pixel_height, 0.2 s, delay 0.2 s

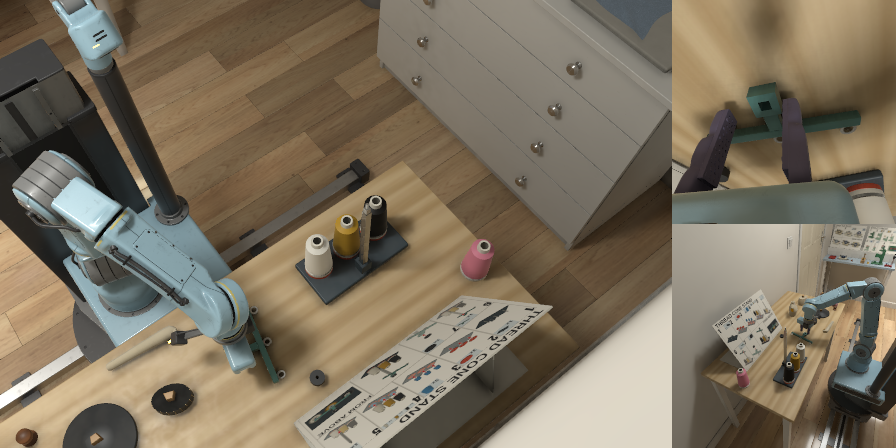R -204 1195 372, 0 100 0, -41 -1 91, 42. Base. Camera 1228, -1 88 47, 100 1 0

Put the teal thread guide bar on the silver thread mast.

R237345014500500500500
